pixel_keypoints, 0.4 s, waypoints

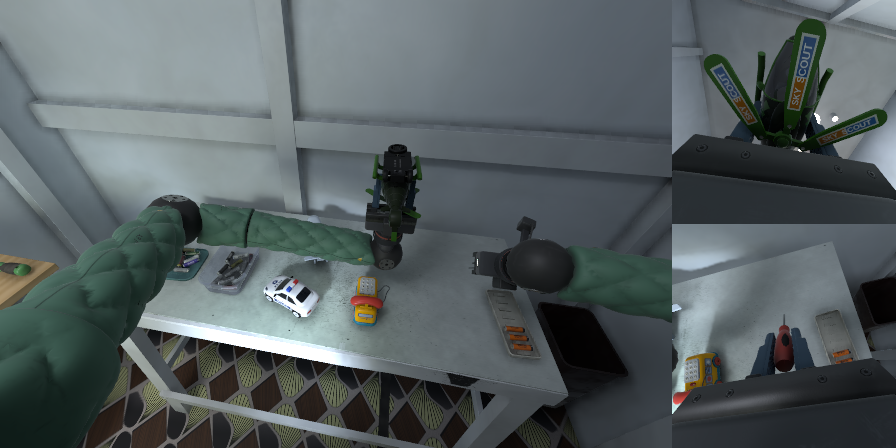R 354 101 642, 13 16 98, 98 11 -15, 22. L 124 -87 563, -1 -77 -64, -99 -9 12, 57. Base. Head 9 39. Camera 689, 0 -77 -64

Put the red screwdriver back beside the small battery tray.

R663681507638626496648628501 L552502499542434499575437501 B500500500
